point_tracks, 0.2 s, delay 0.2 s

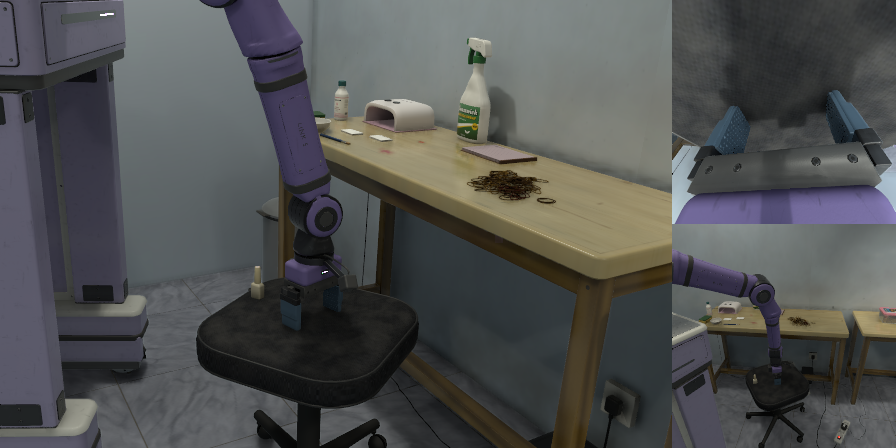R -42 158 1204, -4 95 32, -68 21 -70, 93. Camera 952, 4 -95 -32
0: (313.2, 248.6, 1.165)
1: (332.9, 301.5, 1.243)
2: (288.5, 320.8, 1.164)

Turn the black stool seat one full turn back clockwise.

0: (311.0, 255.6, 1.171)
1: (338.4, 313.1, 1.230)
2: (279.0, 321.6, 1.190)
